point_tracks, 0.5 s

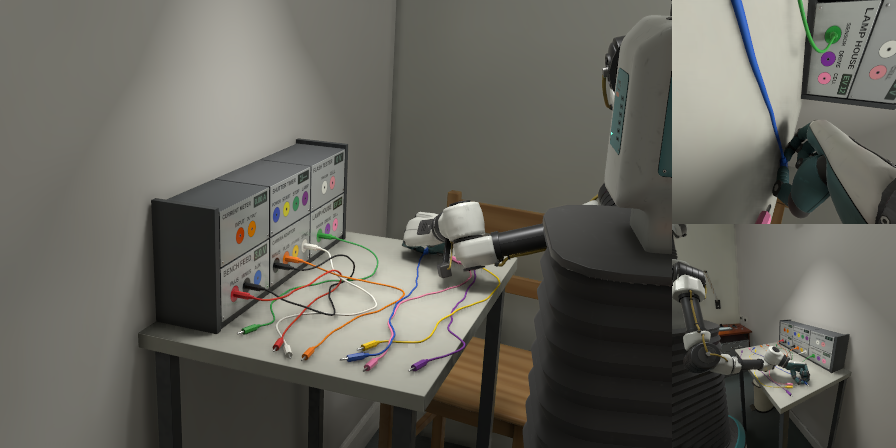R 202 59 1883, 26 36 89, -92 -17 34, 1, tips 18 35 105, 18 58 108, 7 44 64, -10 41 57, -21 42 51. Base. Camera 621, 2 -95 -30
0: (416.8, 230.8, 1.776)
1: (431.2, 250.8, 1.879)
2: (422.1, 249.1, 1.886)
3: (0.018, 0.035, 0.105)
4: (0.018, 0.058, 0.108)
5: (0.007, 0.044, 0.064)
6: (-0.010, 0.041, 0.057)
7: (-0.021, 0.042, 0.051)
base: (0.000, 0.000, 0.000)

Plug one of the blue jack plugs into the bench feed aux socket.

0: (424.5, 205.0, 1.755)
1: (431.6, 226.2, 1.863)
2: (422.5, 225.0, 1.867)
3: (0.018, 0.038, 0.105)
4: (0.019, 0.053, 0.106)
5: (0.007, 0.045, 0.063)
6: (-0.010, 0.044, 0.056)
